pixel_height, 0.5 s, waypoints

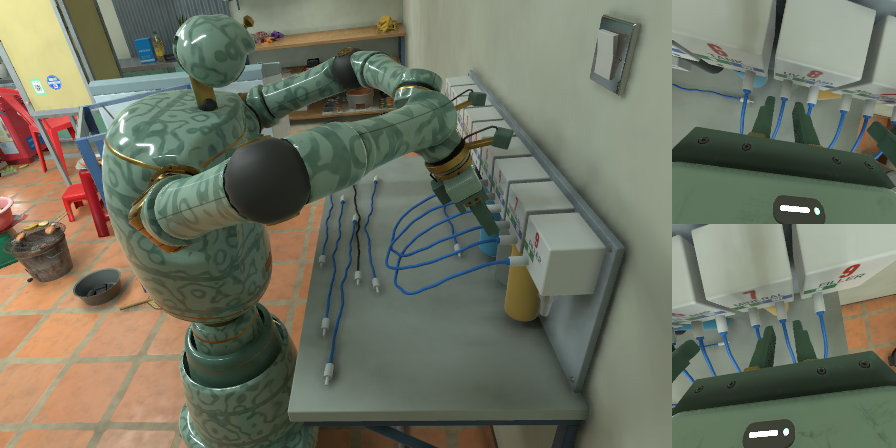R 213 407 611, 50 87 -3, -6 0 -100, 25. L 226 407 766, 50 87 -2, -6 1 -100, 26. Base. Camera 664, -6 53 85, 99 11 0

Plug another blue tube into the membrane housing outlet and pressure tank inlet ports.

R464218276500500500500 L445168276500500500500 B500500500
